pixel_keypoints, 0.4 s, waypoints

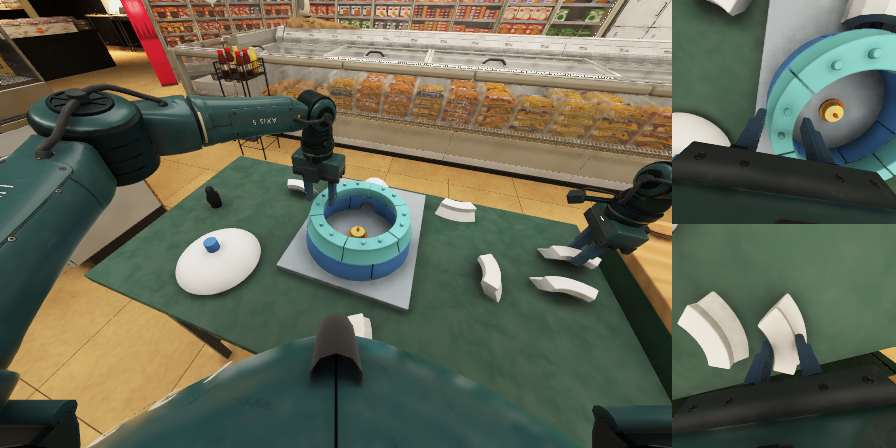R 577 70 536, 0 70 72, 41 -65 63, 32. L -38 -65 568, 0 69 72, 93 26 -25, 48. Base. Head 0 46. Camera 481, 0 -70 -72

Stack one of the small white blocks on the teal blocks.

R807444395754515431751506395 L466390395487467407458457413 B500500500
